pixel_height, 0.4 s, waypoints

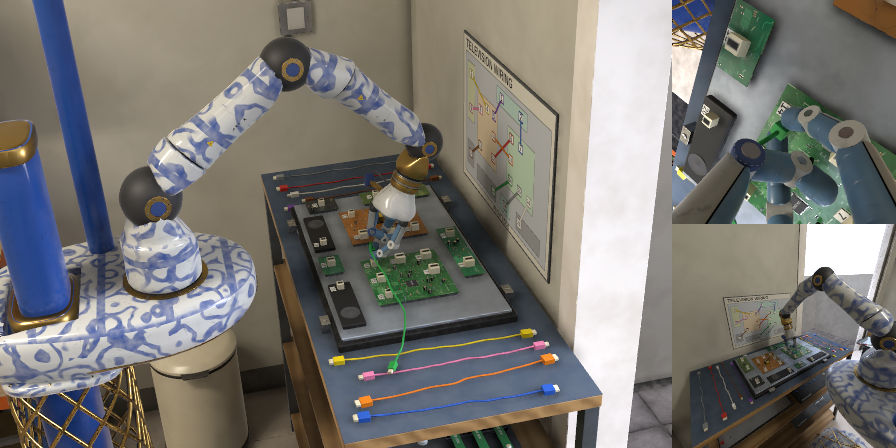R 15 983 1641, -43 90 -8, 89 44 14, 17, tips 0 28 101, 11 0 147, -10 -1 147. Base. Camera 1053, -3 49 87, 100 6 0

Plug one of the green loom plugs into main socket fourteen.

R373250067506498466485t500500500i489501496m512502496 B500500500
